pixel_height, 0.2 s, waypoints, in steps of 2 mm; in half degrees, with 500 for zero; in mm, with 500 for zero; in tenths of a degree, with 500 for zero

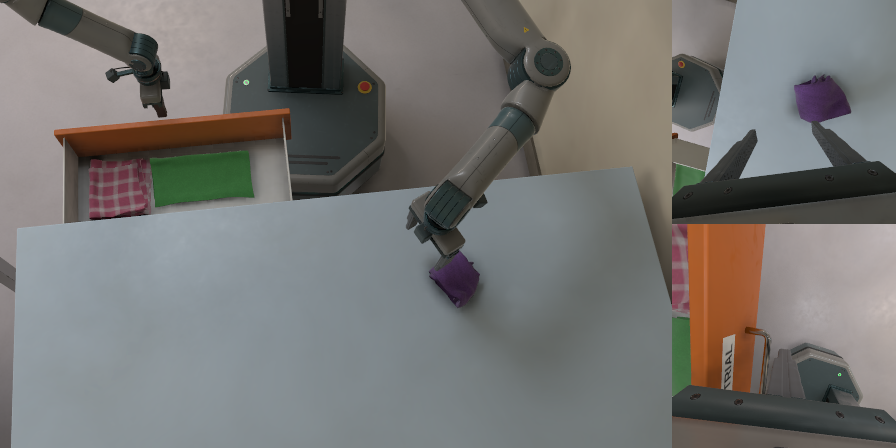R -412 1752 951, 1 100 -7, -12 7 99, 0. L 249 1526 508, -1 100 2, 54 3 -84, 101. Base. Camera 2430, 3 94 34, 100 -3 0

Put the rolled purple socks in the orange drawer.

R161111340502500500500 L463269454497490499514 B500500500
